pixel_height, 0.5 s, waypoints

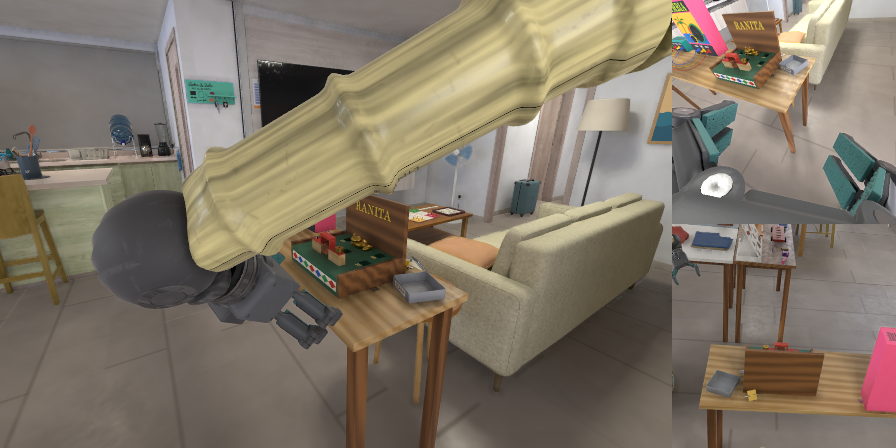R -53 226 381, 33 60 72, 69 37 -62, 112. Base. Camera 432, 0 30 95, 100 0 0

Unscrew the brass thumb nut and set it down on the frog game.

R298294205500500500500 B606497463
